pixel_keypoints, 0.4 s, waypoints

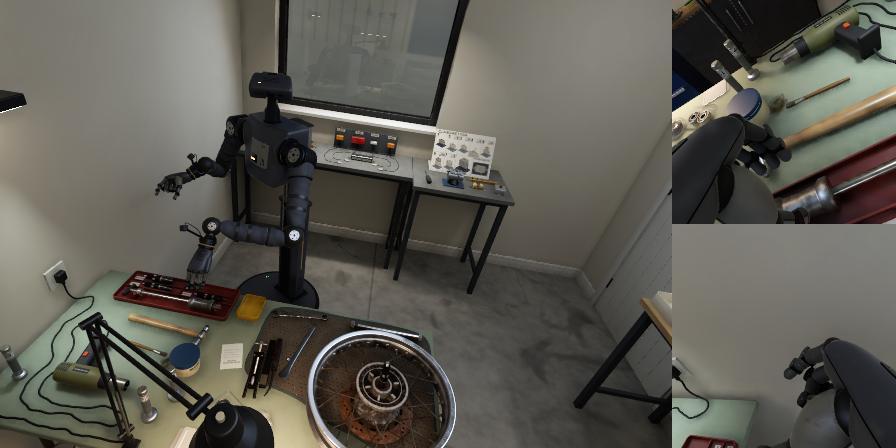R -756 -130 1661, -26 89 -37, -96 -22 15, 49, tips 15 3 124, 15 91 125, 6 44 74, -10 40 66, -21 39 59. L -544 219 1434, -24 82 52, 10 -52 85, 49, tips 15 -15 124, 21 -79 126, 4 -79 125, -13 -79 122, -27 -81 109. Base. Camera 1157, 11 -83 -54

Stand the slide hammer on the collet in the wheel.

R342421500338458499323452501t500500500i500499500m500500500r500500500l500500500 L354558504361587501354602509t500500500r500500500l500500500
